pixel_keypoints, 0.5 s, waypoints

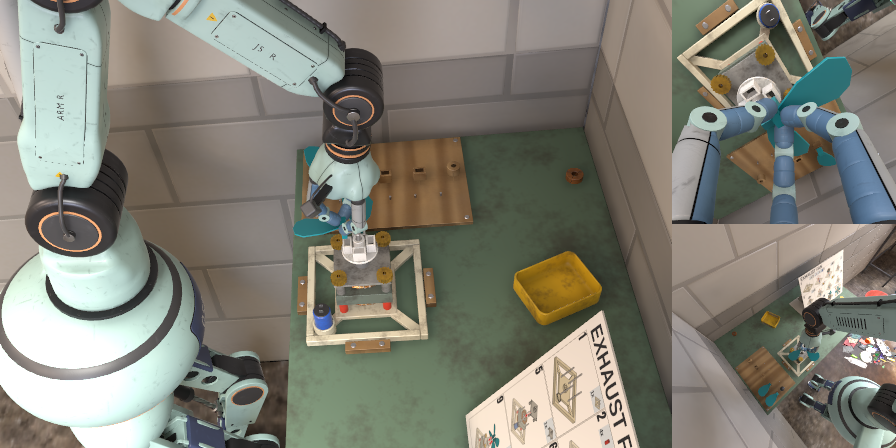R 5 -7 1117, -6 62 78, -50 -70 51, 6, tips 0 -15 145, 3 3 143, -11 6 145. Base. Camera 1035, -10 -64 -77

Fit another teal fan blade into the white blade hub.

R509411503507501504499487501t500513493i496499498m512485489 B500500500
